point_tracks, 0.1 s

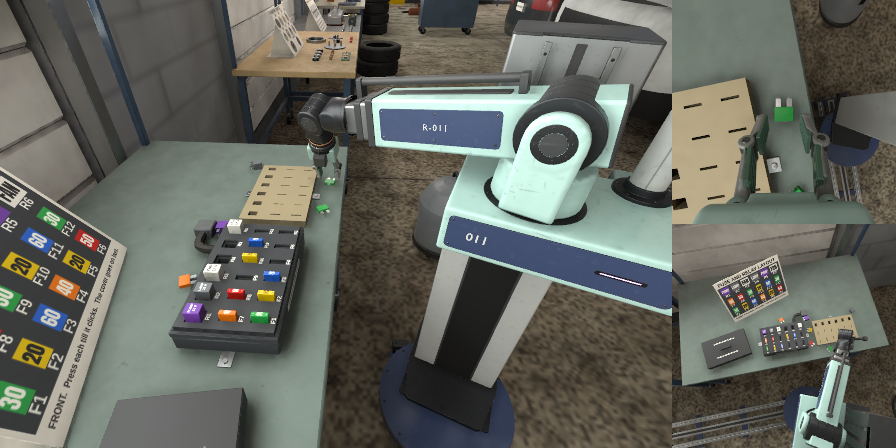R -22 -146 986, 10 46 88, 97 14 -18, 40. Base. Camera 537, 0 -79 -62
0: (322.0, 144.6, 0.880)
1: (317.4, 171.0, 0.992)
2: (337.7, 173.5, 0.980)
base: (0.000, 0.000, 0.000)

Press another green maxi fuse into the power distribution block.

0: (322.3, 151.7, 0.893)
1: (317.6, 177.0, 1.004)
2: (337.6, 179.5, 0.993)
